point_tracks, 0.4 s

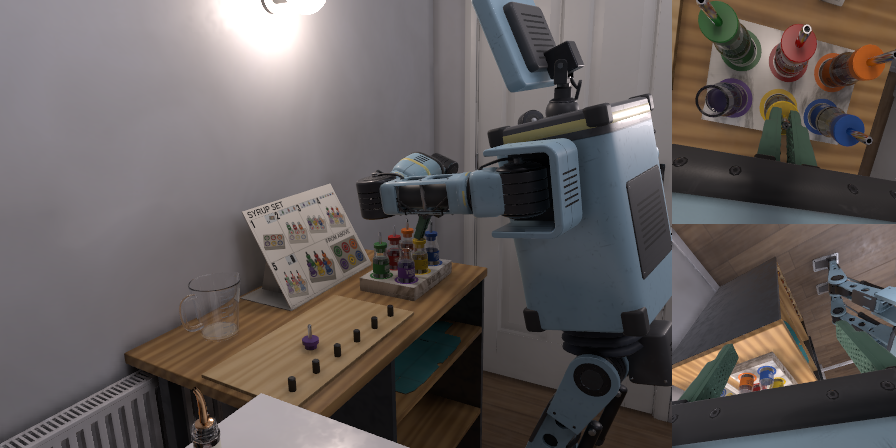R 588 -117 1767, -13 99 8, 68 15 -71, 110. L 243 29 1609, -22 87 44, 57 -25 79, 8. Base. Camera 1470, -5 -96 -26
0: (525.2, 148.8, 1.757)
1: (500.9, 184.3, 1.813)
2: (538.5, 188.5, 1.721)
10: (430.8, 196.2, 1.557)
11: (420.6, 231.8, 1.620)
12: (416.3, 234.4, 1.598)
base: (0.000, 0.000, 0.000)

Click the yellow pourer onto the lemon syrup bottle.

0: (525.2, 148.8, 1.757)
1: (500.9, 184.2, 1.814)
2: (538.4, 188.5, 1.721)
10: (430.8, 196.2, 1.556)
11: (422.2, 231.2, 1.626)
12: (415.3, 235.2, 1.591)
